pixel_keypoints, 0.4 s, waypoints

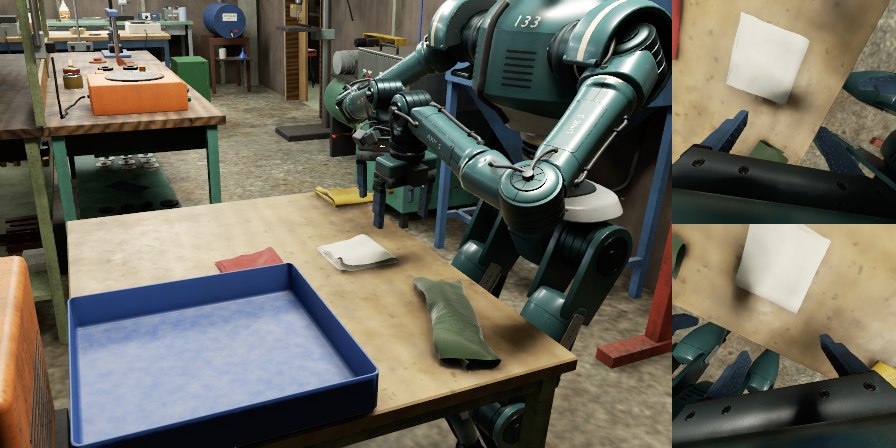R 107 -64 1291, 3 95 31, -89 -12 45, 97. L 125 -16 1163, -4 89 45, 84 -21 50, 96. Base. Camera 518, 2 -93 -37

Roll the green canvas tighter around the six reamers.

R564372488589458508533454479 L570392518594481492535482531 B500500500
